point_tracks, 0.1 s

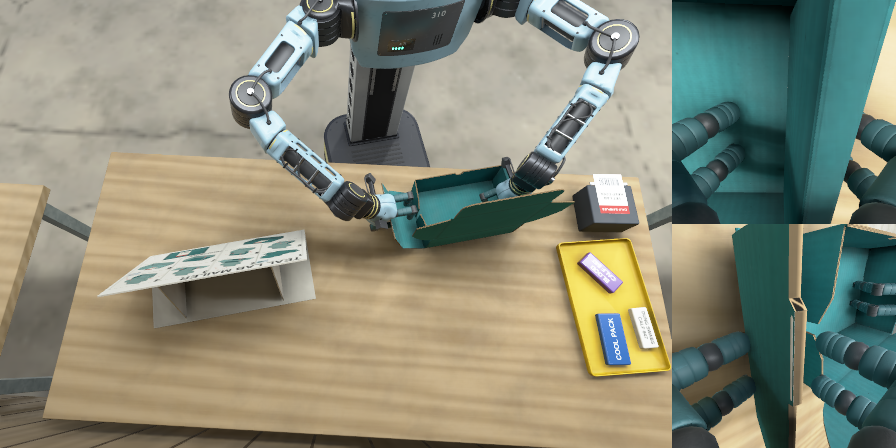R 171 -24 1065, 66 12 74, 73 -34 -59, 41, tips 19 -29 113, 19 28 113, -19 28 113, -19 -29 113. L 462 -52 1148, 1 32 95, 98 -19 5, 61, tips 19 39 122, 19 -39 122, -19 -39 122, -19 39 122. Base. Camera 1857, 0 -32 -95
0: (373.5, 207.0, 0.976)
1: (391.1, 218.0, 1.083)
2: (410.4, 209.6, 1.047)
3: (0.019, -0.029, 0.113)
4: (0.019, 0.028, 0.113)
5: (-0.019, 0.028, 0.113)
6: (-0.019, -0.029, 0.113)
10: (516.8, 187.1, 1.034)
11: (513.1, 201.6, 1.150)
12: (485.3, 207.1, 1.145)
13: (0.019, 0.039, 0.122)
14: (0.019, -0.039, 0.122)
15: (-0.019, -0.039, 0.122)
16: (-0.019, 0.039, 0.122)
base: (0.000, 0.000, 0.000)

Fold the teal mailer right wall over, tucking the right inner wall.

0: (390.7, 198.1, 0.939)
1: (408.4, 210.1, 1.044)
2: (428.6, 201.1, 1.007)
3: (0.018, -0.029, 0.113)
4: (0.019, 0.029, 0.113)
6: (-0.019, -0.029, 0.112)
10: (514.8, 188.5, 1.041)
11: (513.4, 202.1, 1.156)
12: (483.3, 208.3, 1.153)
13: (0.019, 0.038, 0.122)
14: (0.019, -0.046, 0.123)
15: (-0.019, -0.043, 0.123)
